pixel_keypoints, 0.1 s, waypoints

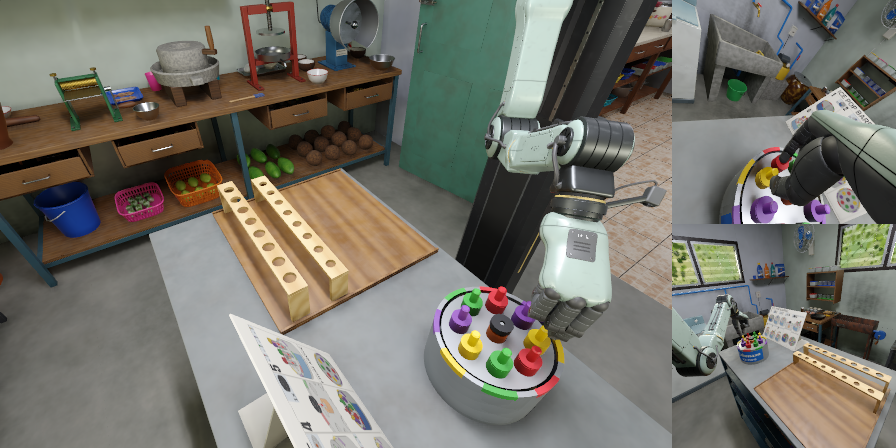R 337 147 523, 1 76 65, -31 62 -72, 13, tips 20 33 148, 21 77 150, 8 52 88, -13 49 79. Camera 648, 0 -76 -65

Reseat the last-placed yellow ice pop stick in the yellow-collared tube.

R751565506713631501715653508t500502500i500500500m499500501r500500501
